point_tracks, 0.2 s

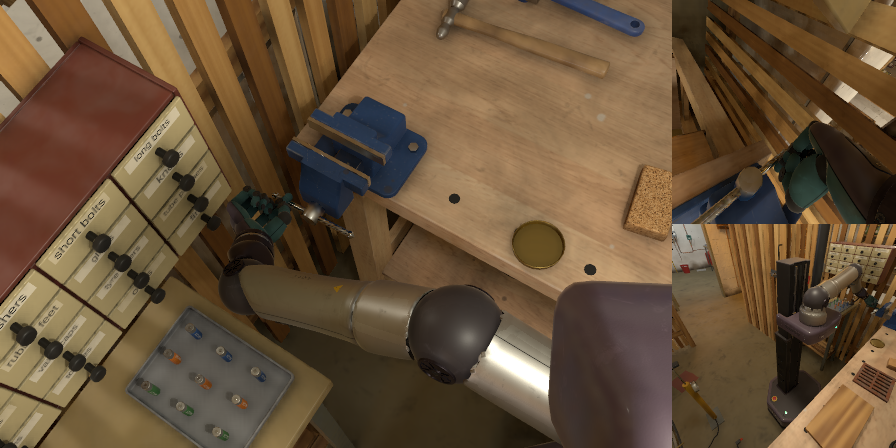R -84 -44 1185, 54 -66 52, -71 -3 70, 0, tips 21 43 80, 18 42 123, 6 44 75, -10 40 67, -22 39 60. Camera 1098, -12 -41 -91
0: (238.3, 246.3, 1.122)
1: (287.3, 196.2, 1.178)
2: (279.2, 196.2, 1.192)
3: (0.021, 0.043, 0.080)
4: (0.018, 0.042, 0.123)
5: (0.006, 0.044, 0.075)
6: (-0.010, 0.040, 0.067)
7: (-0.022, 0.039, 0.060)

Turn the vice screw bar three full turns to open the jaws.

0: (260.3, 266.7, 1.153)
1: (306.8, 216.9, 1.209)
2: (298.6, 216.6, 1.223)
3: (0.021, 0.045, 0.080)
4: (0.017, 0.048, 0.125)
5: (0.006, 0.043, 0.076)
6: (-0.010, 0.040, 0.066)
